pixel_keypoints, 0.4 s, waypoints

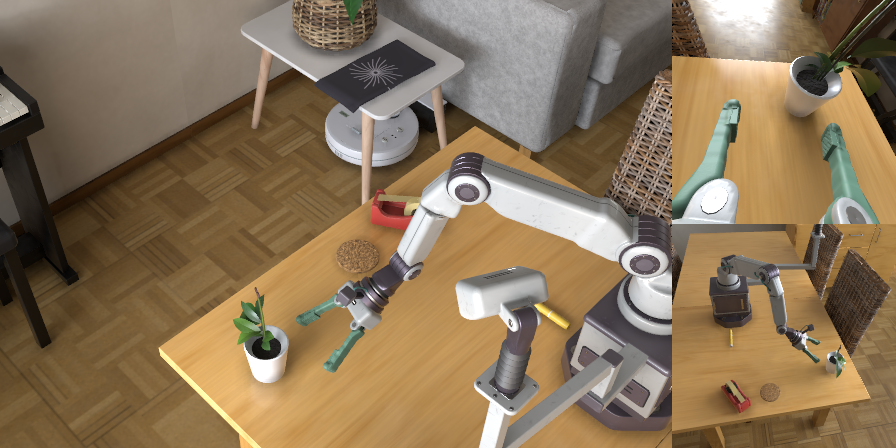R -34 215 1593, -73 66 17, -44 -65 62, 100. Camera 1375, 1 -69 -72

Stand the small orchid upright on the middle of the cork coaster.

R529607503495706503467634503
